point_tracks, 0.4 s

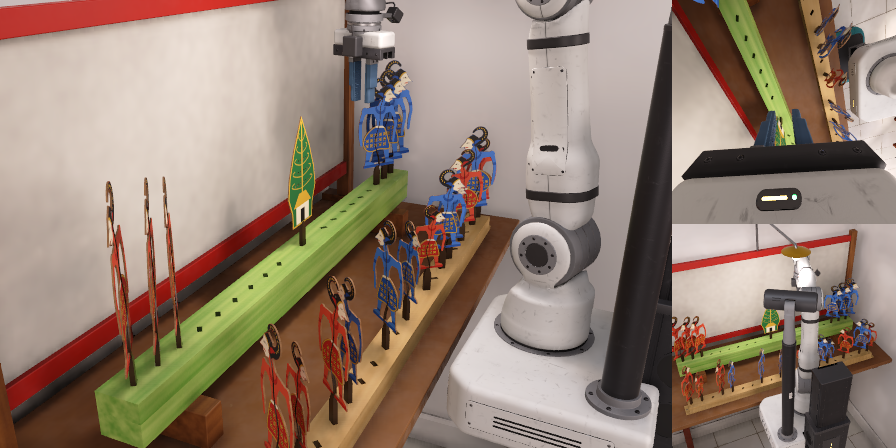R 51 -247 1321, -1 93 37, 77 24 -59, 22. Base. Camera 1468, 0 -93 -38
0: (363.1, 29.7, 1.277)
1: (352.9, 93.0, 1.333)
2: (370.5, 95.8, 1.308)
base: (0.000, 0.000, 0.000)

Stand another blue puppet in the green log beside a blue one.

0: (406.1, 41.0, 1.353)
1: (396.2, 100.1, 1.413)
2: (411.0, 103.5, 1.383)
